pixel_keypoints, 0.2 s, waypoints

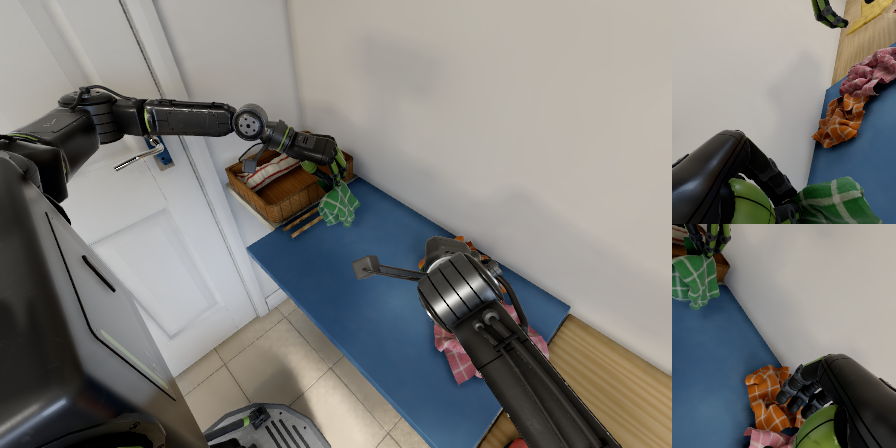R 157 98 548, 9 58 81, 30 -79 54, 41, tips 15 19 124, 21 75 125, 4 75 125, -13 75 121, -28 78 109. L -3 -100 767, 43 53 73, -88 6 47, 1, tips 13 -37 124, 18 -53 126, 4 -51 125, -13 -46 122, -28 -49 109. Base. Camera 669, -4 -69 -72

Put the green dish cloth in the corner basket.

R605530500589614498595562502t500500500i500500500m500500499l500499500 L474365512495418515501417521t504477491i501515494m500505497r500499500l500499500 B500500500
